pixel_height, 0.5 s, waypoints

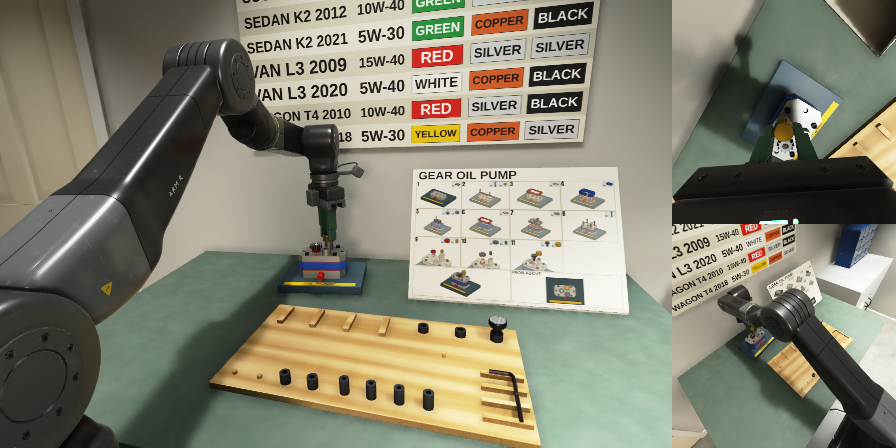R -34 290 913, 0 100 0, 46 0 -89, 28. Base. Camera 410, -1 28 96, 100 5 0

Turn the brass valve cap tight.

R328233120500627500472 B500500500
